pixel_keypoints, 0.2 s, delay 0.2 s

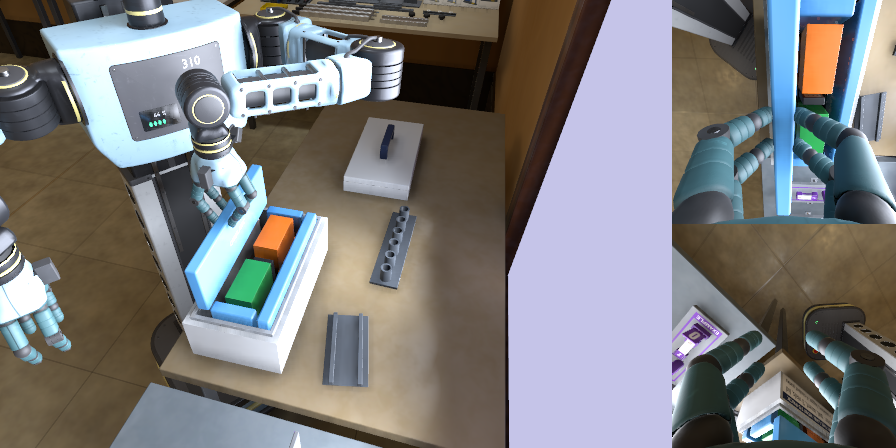R -413 157 644, 0 75 67, -55 -56 62, 41, tips 19 -29 131, 19 29 131, -19 29 131, -19 -29 131. L -192 -21 805, 0 72 69, 97 17 -18, 15, tips 18 15 130, 19 -16 130, -19 -16 130, -19 15 130. Base. Camera 735, 0 -75 -66

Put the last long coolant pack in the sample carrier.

R170579500i500500500m500500500r500500500 L380412514398494513388492510t500475486i500540472m500540472r500462474 B500500500
